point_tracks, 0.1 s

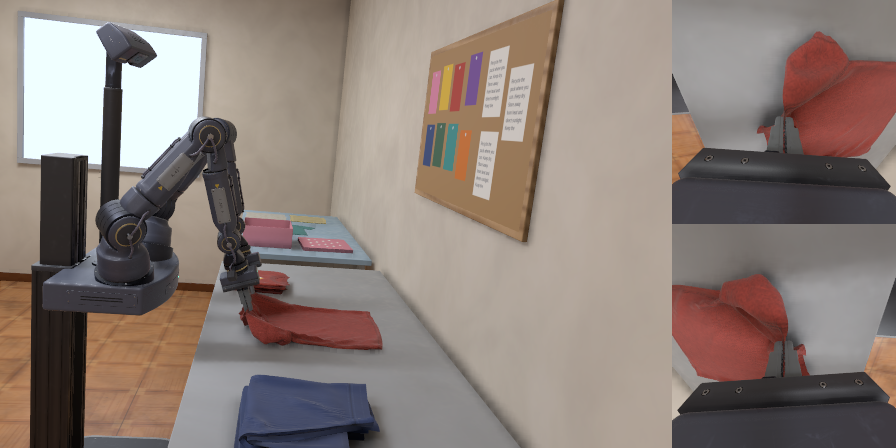R -270 253 1723, 20 93 32, -97 23 -6, 2. L -287 224 1891, 23 97 6, 97 -23 5, 2. Base. Camera 642, 10 -98 -16
0: (237.0, 270.4, 1.684)
1: (250.5, 304.7, 1.723)
2: (243.4, 306.5, 1.722)
10: (241.2, 255.0, 1.884)
11: (252.8, 288.9, 1.891)
12: (246.4, 290.4, 1.890)
base: (0.000, 0.000, 0.000)

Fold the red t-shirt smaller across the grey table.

0: (236.0, 271.3, 1.684)
1: (249.1, 305.7, 1.724)
2: (242.7, 307.3, 1.722)
10: (240.4, 255.8, 1.885)
11: (251.6, 289.7, 1.892)
12: (245.8, 291.1, 1.890)
